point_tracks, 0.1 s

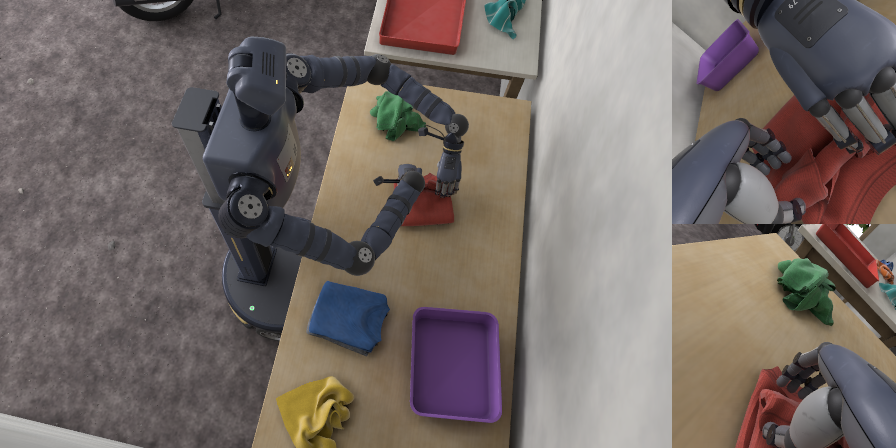R 225 -127 1804, 2 45 89, 7 -89 45, 42, tips 15 18 124, 21 74 125, 4 75 125, -12 74 122, -28 73 110. L 351 -130 1794, 2 45 89, 17 -88 44, 42, tips 15 -18 124, 21 -74 125, 4 -75 125, -12 -75 122, -29 -74 110. Base. Camera 2382, -2 -45 -89
0: (404.6, 166.2, 1.697)
1: (401.2, 193.4, 1.790)
2: (401.4, 177.8, 1.818)
3: (0.015, 0.018, 0.124)
4: (0.021, 0.074, 0.125)
5: (0.004, 0.075, 0.125)
6: (-0.012, 0.074, 0.122)
7: (-0.028, 0.073, 0.110)
10: (444.7, 164.9, 1.688)
11: (439.7, 176.8, 1.808)
12: (438.2, 192.3, 1.781)
13: (0.015, -0.018, 0.124)
14: (0.021, -0.074, 0.125)
15: (0.004, -0.075, 0.125)
16: (-0.012, -0.075, 0.122)
17: (-0.029, -0.074, 0.110)
base: (0.000, 0.000, 0.000)

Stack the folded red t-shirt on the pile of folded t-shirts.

0: (404.5, 165.8, 1.696)
1: (401.1, 192.9, 1.790)
2: (401.3, 177.6, 1.817)
3: (0.015, 0.019, 0.124)
4: (0.021, 0.074, 0.126)
6: (-0.013, 0.074, 0.122)
7: (-0.028, 0.077, 0.109)
10: (444.6, 164.9, 1.688)
11: (439.6, 176.9, 1.808)
12: (438.1, 192.2, 1.781)
14: (0.021, -0.075, 0.125)
17: (-0.028, -0.077, 0.109)
